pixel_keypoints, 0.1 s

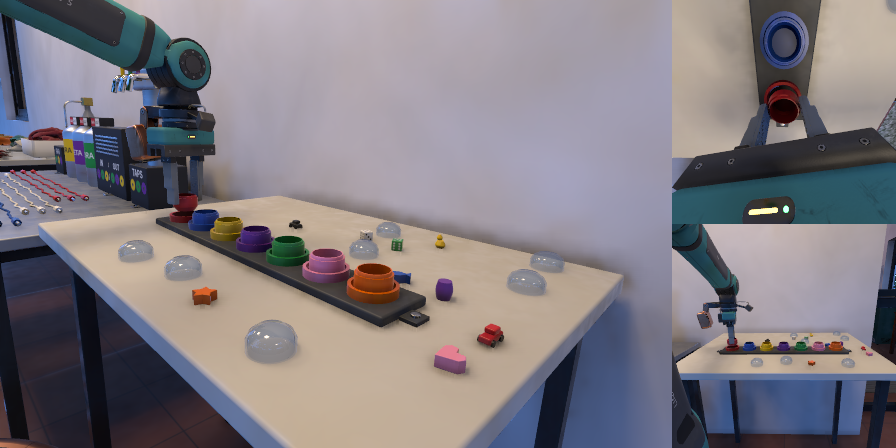R -276 -51 746, -3 97 22, -50 18 -85, 42. Camera 191, 4 -97 -23

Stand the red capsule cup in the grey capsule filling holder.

R347371509362468506337474513
